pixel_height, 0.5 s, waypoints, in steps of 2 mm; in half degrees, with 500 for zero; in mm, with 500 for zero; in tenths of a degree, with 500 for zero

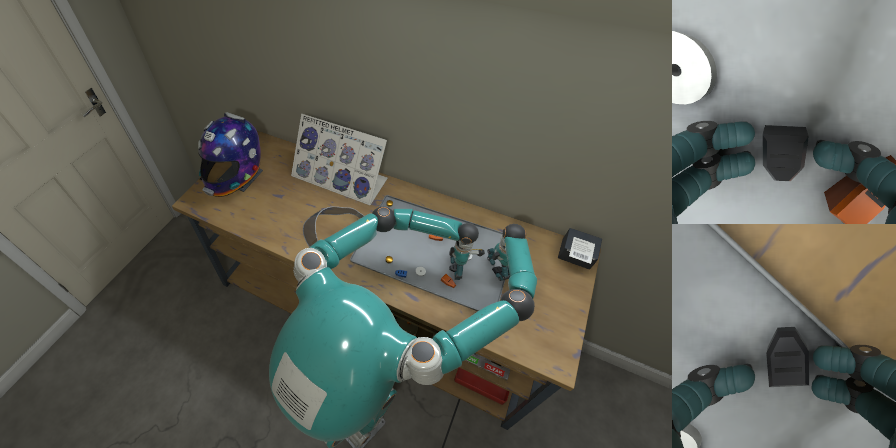R 559 1401 847, 0 100 0, 32 0 -95, 38, tips 0 -28 130, 12 27 131, -12 26 131. L 405 1407 860, 0 100 0, -10 0 -99, 38, tips 0 28 129, 12 -27 131, -12 -27 131. Base. Camera 2211, -4 79 62, 100 5 0

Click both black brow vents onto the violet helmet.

R495269405500499501484t500506500i500490500m500490500 L455268402500500500485t500494501i500509500m500509500 B500500500
